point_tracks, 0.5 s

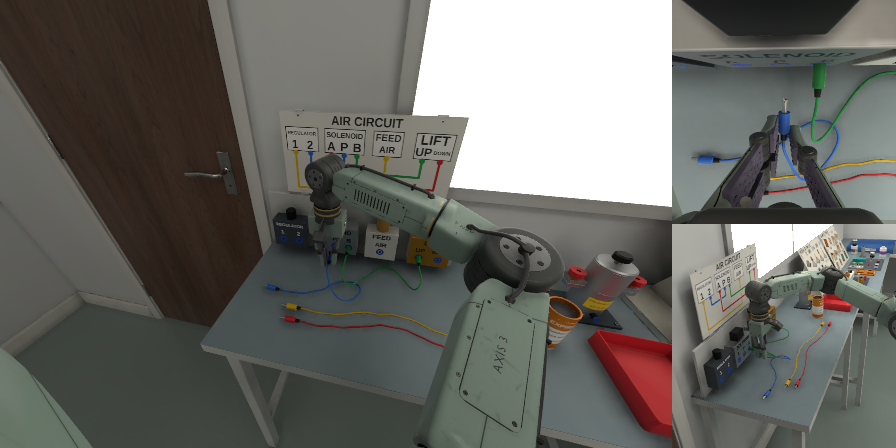R -18 92 659, 1 82 58, 97 13 -20, 12. Base. Camera 517, 0 -83 -56
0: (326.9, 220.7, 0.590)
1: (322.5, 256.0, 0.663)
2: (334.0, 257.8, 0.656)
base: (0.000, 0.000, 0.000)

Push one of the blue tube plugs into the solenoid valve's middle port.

0: (328.7, 216.5, 0.618)
1: (326.1, 251.9, 0.686)
2: (333.0, 252.8, 0.683)
